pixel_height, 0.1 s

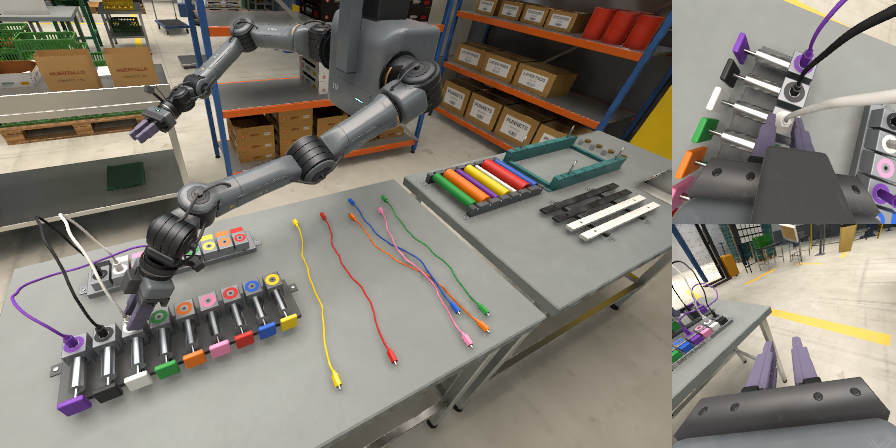R -618 508 981, -47 33 -82, -86 0 50, 24. L -370 595 366, -46 82 -34, -60 0 80, 24. Base. Camera 678, 5 65 76, 100 -7 0

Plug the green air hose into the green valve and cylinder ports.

R137136169 L136315085499500502500 B500500500
